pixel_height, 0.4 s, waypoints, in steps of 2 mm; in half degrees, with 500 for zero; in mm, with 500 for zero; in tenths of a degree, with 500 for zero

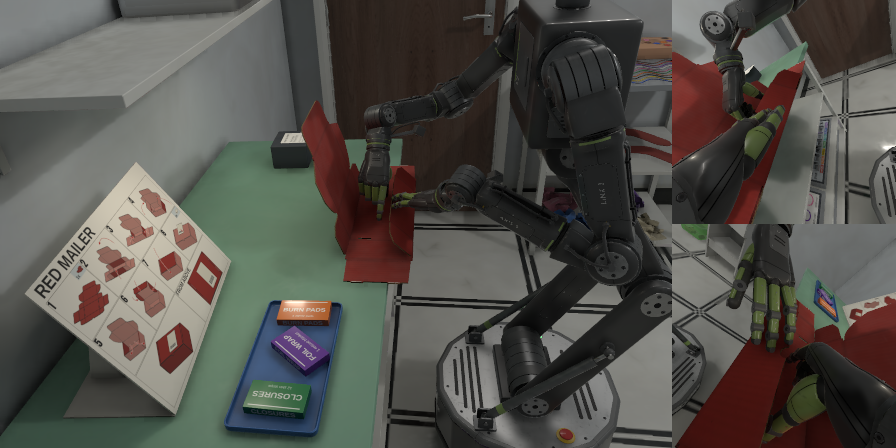R 63 683 1170, -1 100 0, -21 0 -98, 71, tips 15 -12 123, 15 103 124, 6 44 74, -10 40 66, -22 39 60. L 167 686 1050, -7 99 13, 46 15 -87, 30, tips 56 -104 75, 27 -144 97, 4 -153 102, -21 -150 87, -39 -123 85. Base. Camera 1517, -4 53 85, 100 8 0

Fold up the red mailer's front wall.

R382206412502499499485t501506502i502488503m500500500r500500500l501500500 L428228414499500499500t499500500m500500501r502504507l499501501 B500500500
